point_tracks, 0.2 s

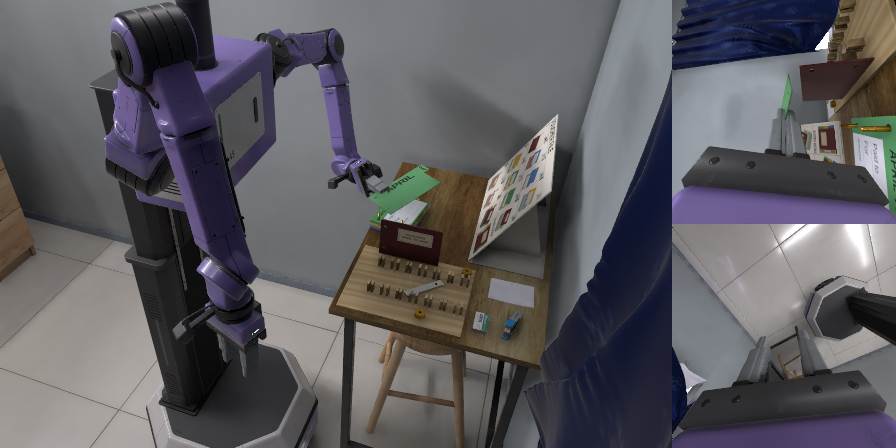R -166 236 990, -2 79 61, -76 -40 50, 40. L 127 -90 1526, 46 42 -78, 32 75 58, 1. Base. Camera 992, 1 -80 -61
0: (233.0, 310.5, 0.917)
1: (251.2, 368.1, 0.975)
2: (227.7, 350.1, 1.005)
10: (360.2, 173.5, 1.621)
11: (383.3, 192.3, 1.532)
12: (381.2, 186.2, 1.520)
base: (0.000, 0.000, 0.000)

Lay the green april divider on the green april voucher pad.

0: (232.9, 310.6, 0.917)
1: (251.1, 368.2, 0.975)
2: (227.6, 350.2, 1.005)
10: (348.4, 180.4, 1.638)
11: (381.5, 196.0, 1.574)
12: (380.8, 190.1, 1.562)
